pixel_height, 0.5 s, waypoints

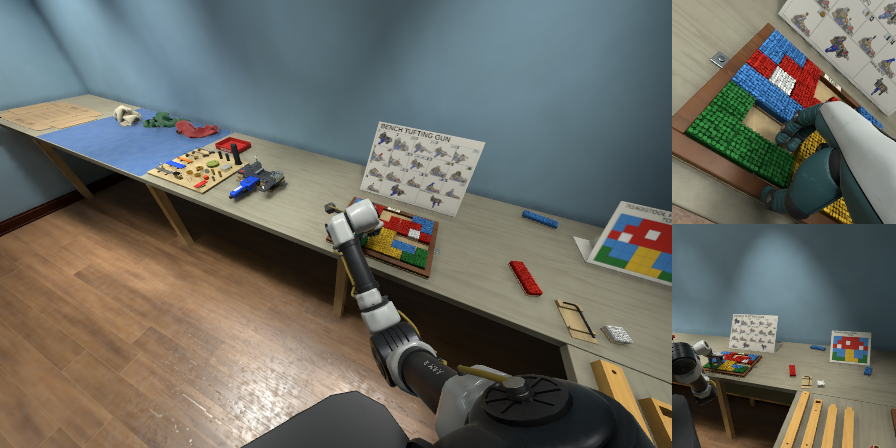R 115 566 523, 0 100 -1, 41 1 91, 49, tips 15 14 124, 24 78 126, 6 78 126, -10 41 63, -22 40 56. Base. Head -26 38. Camera 600, 3 69 72, 100 -5 0

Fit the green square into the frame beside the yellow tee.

R361235049500501500501t501500501i500501500m500500500r500499503l501499503 B500500500
